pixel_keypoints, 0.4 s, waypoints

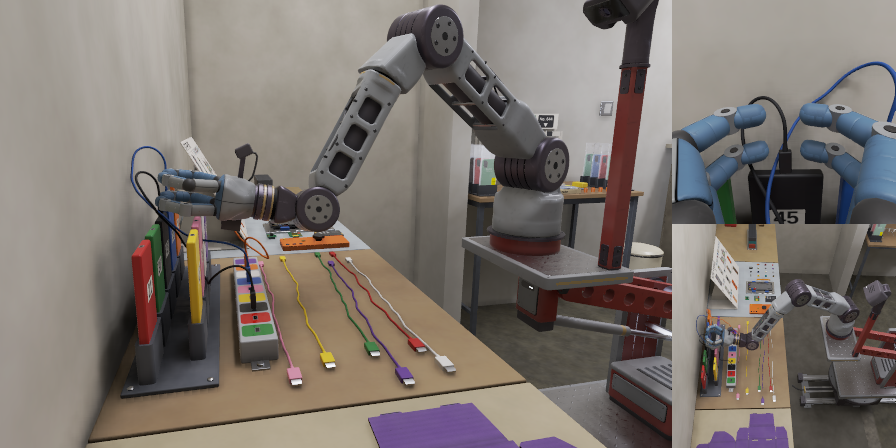R -278 -58 739, -96 -14 -26, -23 -21 95, 27, tips 18 -22 131, 18 21 130, -18 22 131, -18 -22 131. Base. Camera 310, 0 -98 -21

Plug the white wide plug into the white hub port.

R405457502325445498329439504t500499499i500501500m500500500r500500500 B500500500
